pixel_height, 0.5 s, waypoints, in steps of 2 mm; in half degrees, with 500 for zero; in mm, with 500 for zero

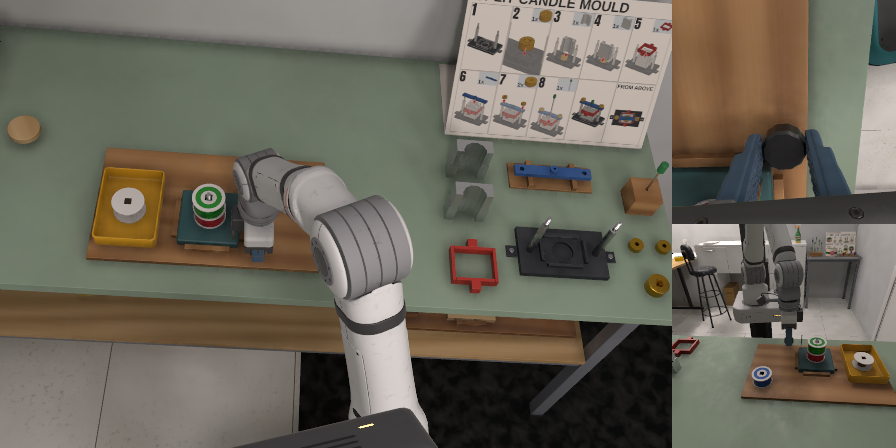R -8 1233 685, 0 100 1, 5 1 -100, 33. Camera 2084, 9 85 51, 99 -11 0

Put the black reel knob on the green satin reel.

R246212467500457500467
